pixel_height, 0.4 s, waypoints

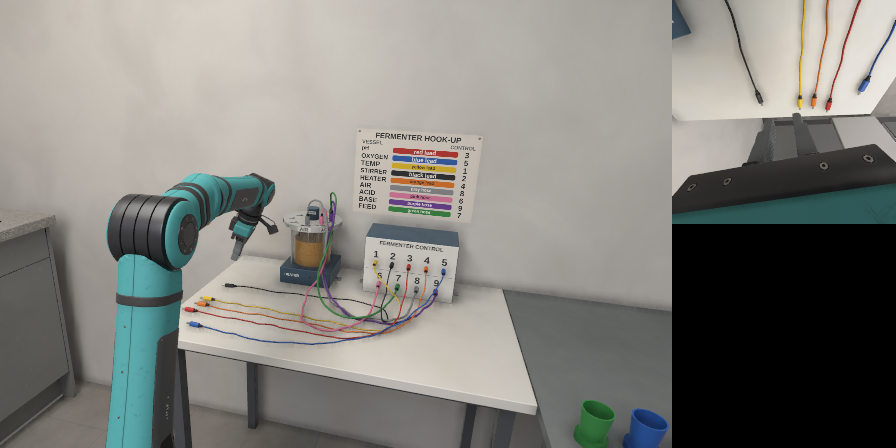R -288 496 1240, -33 94 10, -7 8 -99, 25. Camera 652, 1 30 95, 100 -4 0

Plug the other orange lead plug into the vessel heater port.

R207279089500514552500
